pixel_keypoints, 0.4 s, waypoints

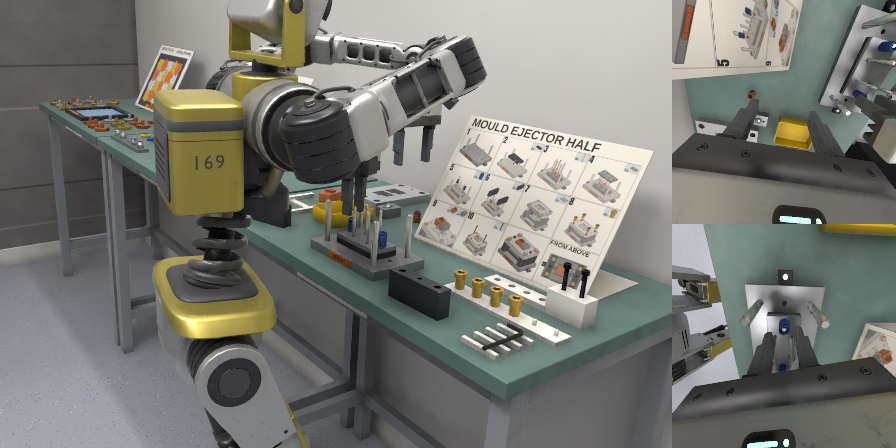R 35 -34 1349, -4 95 32, 63 -22 74, 28. L 166 -144 1437, -4 95 31, -82 15 -56, 68. Base. Camera 488, 4 -95 -32

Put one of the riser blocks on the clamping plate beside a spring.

R531340444 L579318500559403500589397500 B500500500
